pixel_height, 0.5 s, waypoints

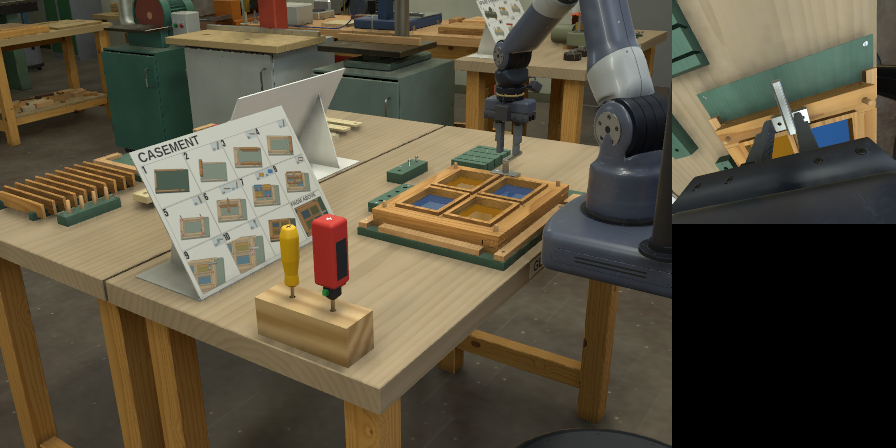R 389 522 1727, 0 100 0, 78 0 -62, 30. Base. Camera 642, -2 38 93, 100 4 0

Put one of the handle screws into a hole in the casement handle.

R440131134500538500501 B500500500
